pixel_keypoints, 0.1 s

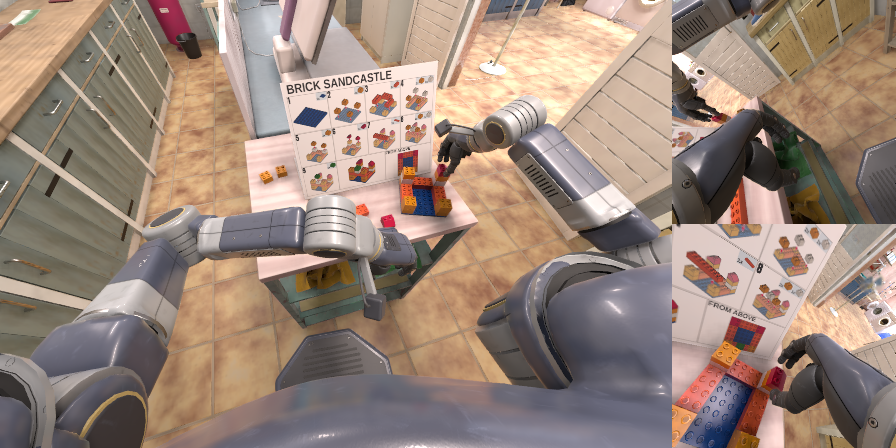R 305 -164 631, -1 53 85, 11 -84 52, 41, tips 15 19 124, 24 75 126, 6 75 125, -10 42 59, -22 41 53. L 106 101 474, 0 53 85, -96 23 -15, 48, tips 15 -15 124, 24 -78 125, 7 -78 125, -10 -40 66, -21 -40 59. Base. Camera 1389, 0 -54 -84

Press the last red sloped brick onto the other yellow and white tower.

R630347468611421469605394478t500499500i500501500m500501501r500500504l500500502 L563532500535577501563565499t500500500i500500500m500500500r500500500l500500499 B500500500
